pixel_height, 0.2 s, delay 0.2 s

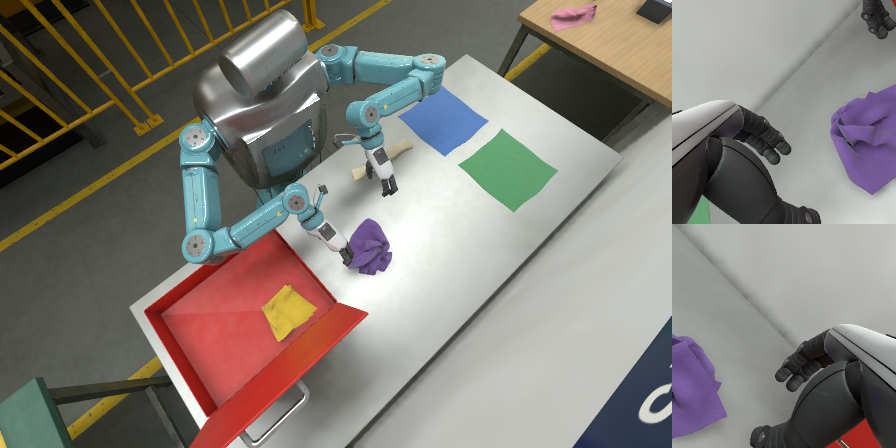R -26 884 281, 11 98 -14, 69 -18 -70, 50, tips 15 15 124, 21 79 125, 4 80 125. L 93 835 479, 0 100 -1, -60 0 80, 60, tips 15 -9 124, 21 -84 125, 4 -84 126. Base. Camera 1039, -4 92 39, 100 4 0

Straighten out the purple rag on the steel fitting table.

R346257129518494520501t500500500i500500500m500500500 L377183203500500500501t500500500i500500500m500500499 B500500500
